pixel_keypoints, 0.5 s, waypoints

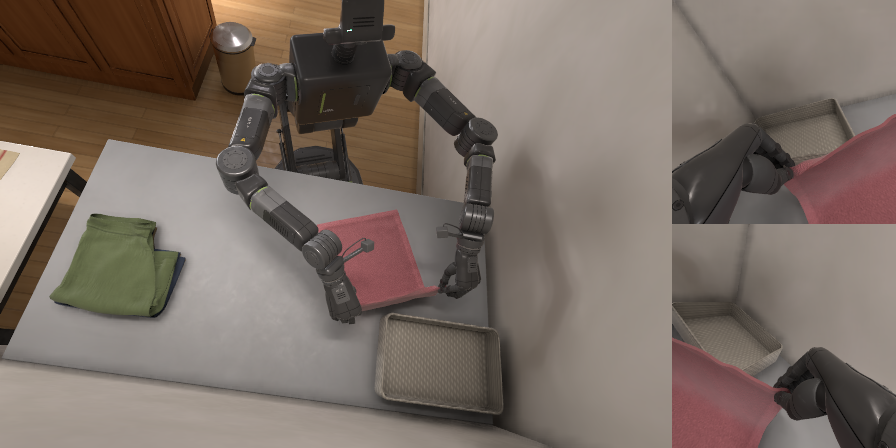R 50 225 859, 18 44 88, 30 83 -48, 0, tips 15 41 124, 22 52 126, 2 49 124, -13 47 122, -27 49 109. L 300 180 910, -33 55 77, -25 -84 49, 0, tips 15 -41 124, 22 -51 126, 3 -51 126, -12 -47 122, -28 -49 109. Base. Camera 1039, 12 -37 -92

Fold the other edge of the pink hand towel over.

R512620511516629510519639510t505536478i496474487m502492495r500500500l499500500 L633576510604598509607608510t506461477i496525487m502512494r500500500l500500500 B500500500
